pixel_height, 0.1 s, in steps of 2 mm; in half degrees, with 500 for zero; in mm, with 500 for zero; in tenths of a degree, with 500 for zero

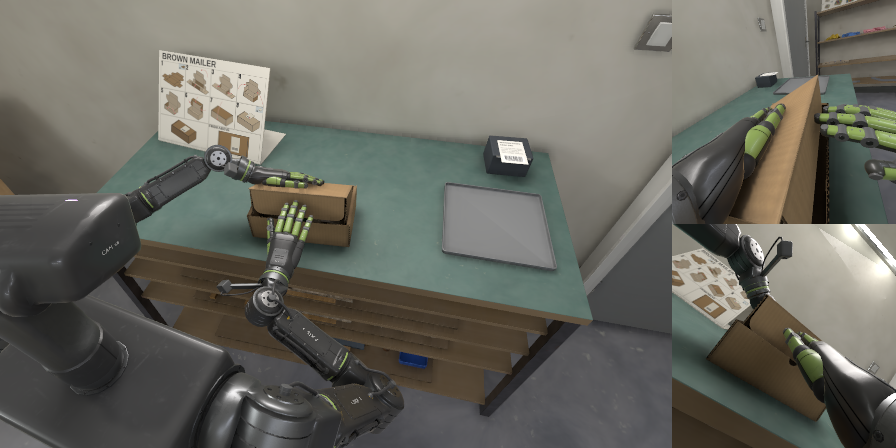R -130 719 596, 14 68 72, 14 -73 67, 29, tips 56 104 74, 27 143 97, 6 152 103, -18 144 97, -40 123 85. L -133 693 706, 38 85 -36, -88 22 -42, 30, tips 57 -104 74, 27 -144 96, 4 -154 102, -18 -145 97, -40 -122 85. Base. Camera 1564, -1 73 68, 100 2 0

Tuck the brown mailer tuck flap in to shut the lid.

R289247420491496501497t499500500i500500500m501494505r500500501 L291207431511498499499t502501500i499500500m501502502r500501501 B500500500
